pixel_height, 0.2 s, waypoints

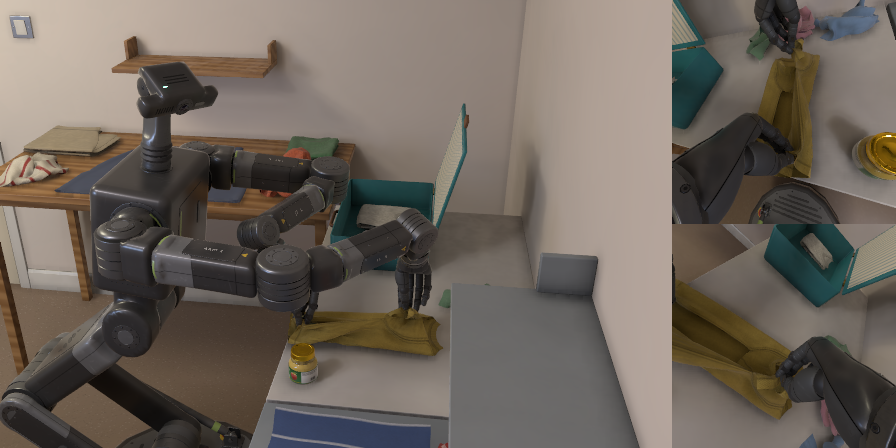R 146 861 1351, -4 97 -24, 12 24 96, 0, tips 12 52 119, 20 55 125, 4 59 127, -13 50 122, -28 52 109. L -81 899 1358, -5 94 -33, -88 -20 -44, 0, tips 16 -43 125, 22 -56 127, 8 -51 126, -13 -47 121, -28 -49 109. Base. Camera 951, 0 44 90, 100 0 0

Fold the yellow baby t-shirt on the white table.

R402305079493492503500t508523486i500480490m501484492r500501500l500500500 L300318049492497502500t504459476i498525488m496514492r500500500l500500500 B500500500
